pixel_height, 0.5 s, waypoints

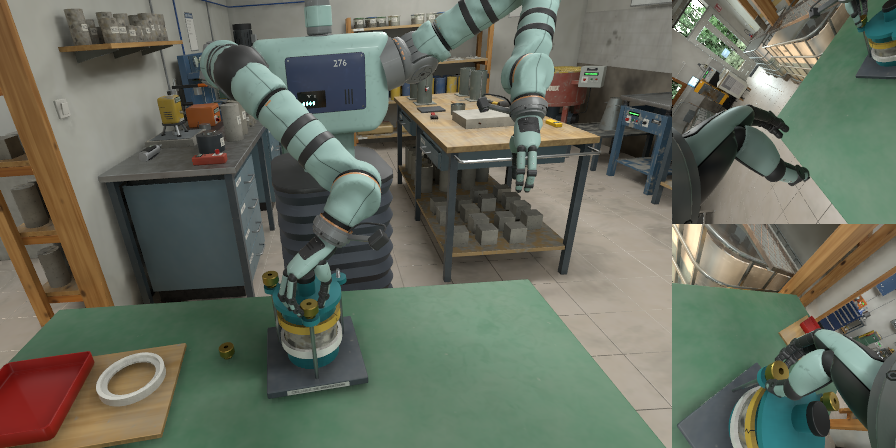R -69 397 552, 0 100 0, -93 0 -37, 23, tips 13 21 104, 20 57 105, 5 57 105. L 327 271 736, 0 100 0, 18 0 98, 55, tips 13 -5 105, 20 -73 106, 5 -73 105. Base. Camera 574, -3 42 91, 100 7 0

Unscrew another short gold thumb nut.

R308304177501372500483t503527490i499486496m499488495 L518179303500500500501t500500500i500500500m500500500 B500500500
